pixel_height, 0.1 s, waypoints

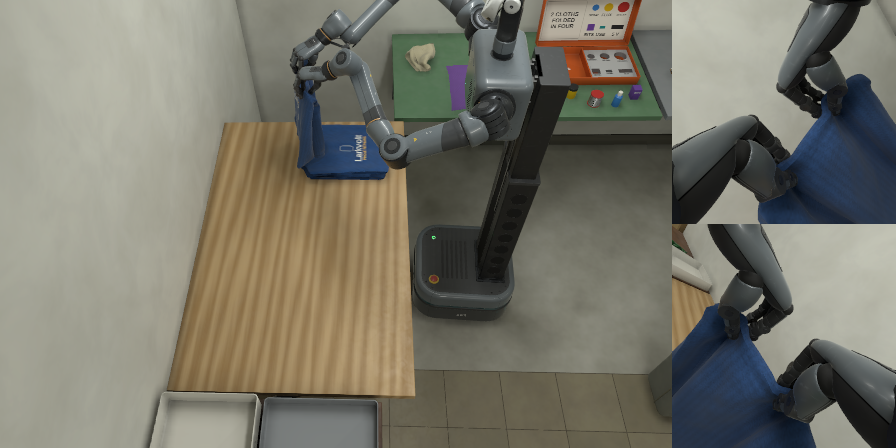R -190 1334 1629, -34 94 -5, -80 -32 -51, 3, tips 15 33 124, 24 51 125, 6 53 124, -13 47 121. L -175 1331 1523, -34 94 -5, 91 32 -28, 3, tips 18 -31 123, 24 -51 125, 6 -51 125, -13 -49 121. Base. Camera 1758, -4 81 58, 100 5 0

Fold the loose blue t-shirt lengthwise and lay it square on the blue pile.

R300072425499500500497t506532487i499481491m500493496r501497499 L303091428501499500497t502472489i499519491m500507495r500500500 B500500445
